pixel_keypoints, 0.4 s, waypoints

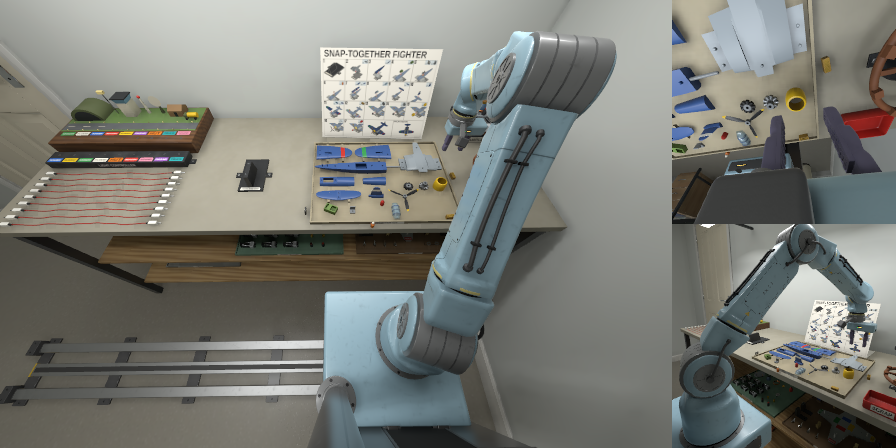R 354 -247 714, 0 53 85, 100 -1 0, 40. Base. Camera 620, 0 -53 -85

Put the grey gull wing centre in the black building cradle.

R588334703570379676585379677
